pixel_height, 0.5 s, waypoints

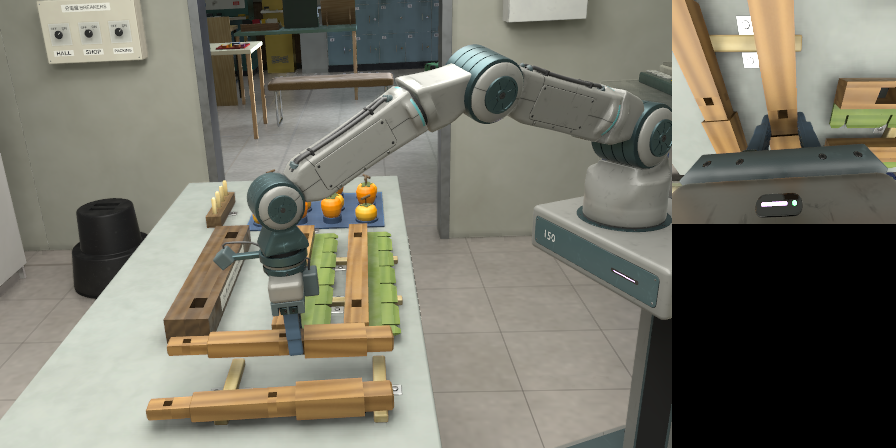R -87 525 878, 5 100 1, -5 -1 100, 35. Base. Camera 581, -2 36 93, 100 5 0

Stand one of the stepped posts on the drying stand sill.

R268237162511514563490 B500500500
